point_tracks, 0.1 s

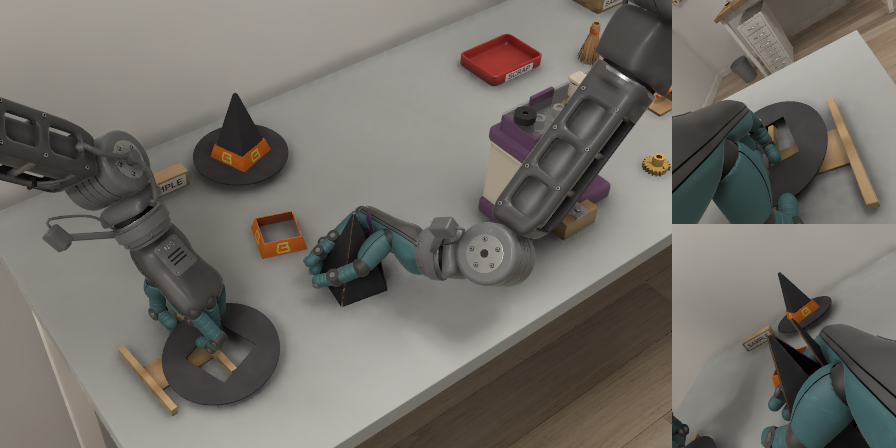R -24 47 1089, -88 46 12, -26 -67 70, 14, tips 15 19 124, 21 48 125, 4 48 126, -12 86 121. L -172 134 1044, 0 73 69, -81 -40 43, 20, tips 17 -21 106, 17 -70 107, 6 -44 72, -10 -40 63. Base. Camera 826, 0 -72 -69
0: (402.8, 215.8, 1.075)
1: (318.9, 271.2, 1.077)
2: (312.1, 251.8, 1.101)
3: (0.015, 0.019, 0.124)
4: (0.021, 0.048, 0.125)
5: (0.004, 0.048, 0.126)
6: (-0.012, 0.086, 0.121)
10: (175.2, 266.6, 0.961)
11: (175.5, 330.2, 1.052)
12: (201.2, 345.8, 1.035)
13: (0.017, -0.021, 0.106)
14: (0.017, -0.070, 0.107)
15: (0.006, -0.044, 0.072)
16: (-0.010, -0.040, 0.063)
base: (0.000, 0.000, 0.000)

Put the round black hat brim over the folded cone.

0: (403.1, 215.9, 1.075)
1: (319.0, 270.7, 1.078)
2: (312.6, 252.5, 1.100)
3: (0.015, 0.021, 0.124)
4: (0.021, 0.047, 0.124)
5: (0.004, 0.047, 0.125)
10: (175.2, 267.0, 0.962)
11: (180.1, 333.2, 1.050)
12: (196.1, 343.0, 1.039)
13: (0.017, -0.025, 0.105)
14: (0.017, -0.066, 0.106)
15: (0.006, -0.044, 0.069)
16: (-0.010, -0.041, 0.061)
